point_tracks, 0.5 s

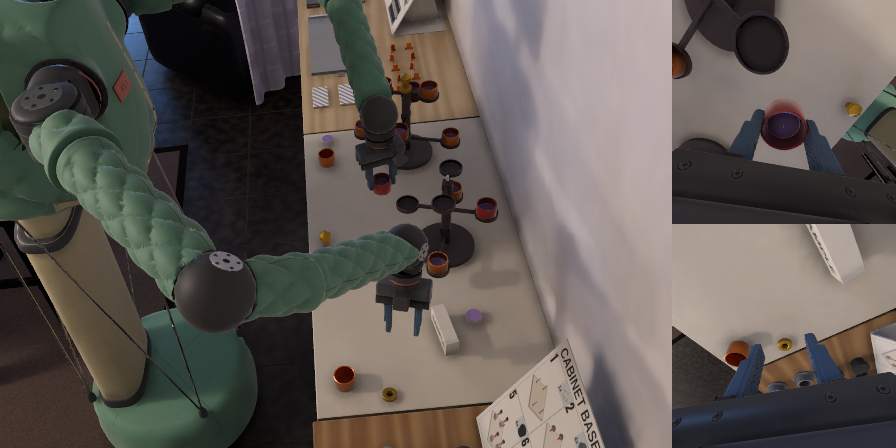R 142 220 1550, 2 85 52, 97 11 -22, 49. L 113 -105 1803, 7 69 72, -95 28 -17, 46. Base. Camera 1397, -8 -69 -72
0: (403.5, 280.6, 1.487)
1: (385.9, 324.0, 1.558)
2: (417.8, 328.7, 1.543)
10: (379.0, 143.4, 1.716)
11: (367.9, 184.2, 1.797)
12: (392.9, 177.0, 1.808)
base: (0.000, 0.000, 0.000)

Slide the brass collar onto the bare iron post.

0: (391.4, 328.2, 1.469)
1: (374.2, 369.9, 1.539)
2: (406.4, 375.1, 1.524)
10: (402.2, 144.0, 1.671)
11: (391.8, 185.2, 1.753)
12: (413.6, 178.9, 1.762)
